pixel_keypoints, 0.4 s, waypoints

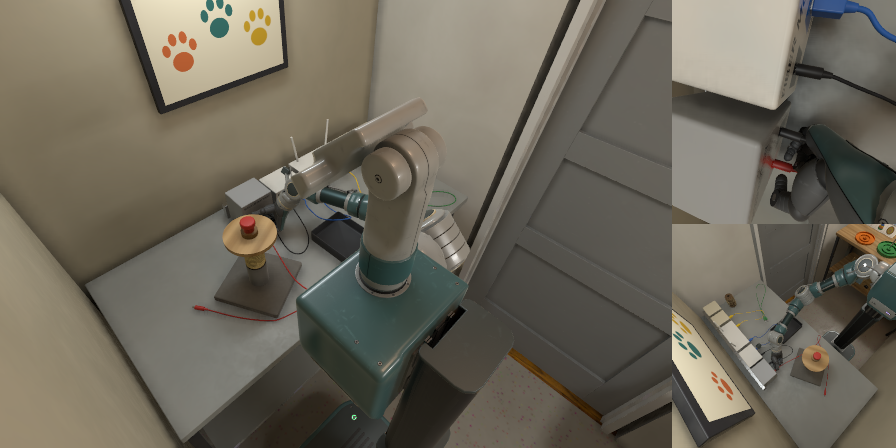R -276 -2 1258, -93 36 2, 22 50 84, 11, tips 17 29 107, 18 65 107, 7 44 71, -10 41 64, -21 39 56. Base. Camera 961, 2 -69 -73

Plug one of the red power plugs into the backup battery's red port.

R450478501414494498420503504t500498499i500506501m500500504r500499503l500500503 B500500500
